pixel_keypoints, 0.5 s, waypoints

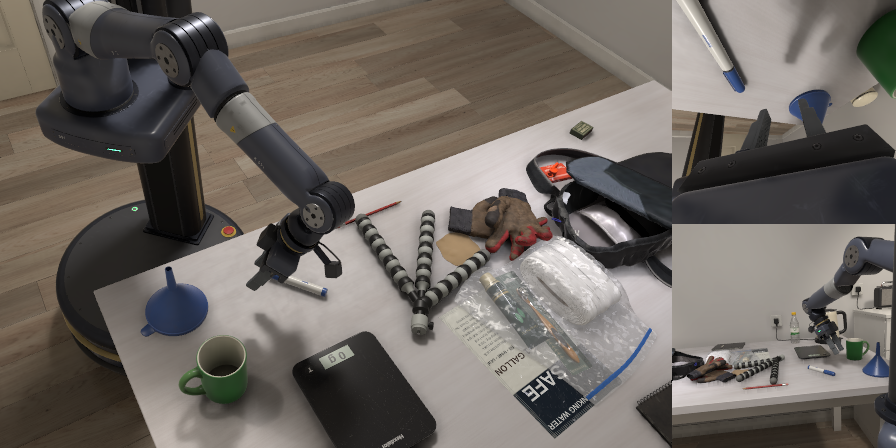R -141 88 1091, -57 51 64, -18 69 -70, 43. Camera 964, 7 -67 -74

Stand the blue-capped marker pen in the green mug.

R502519530492557537480594542
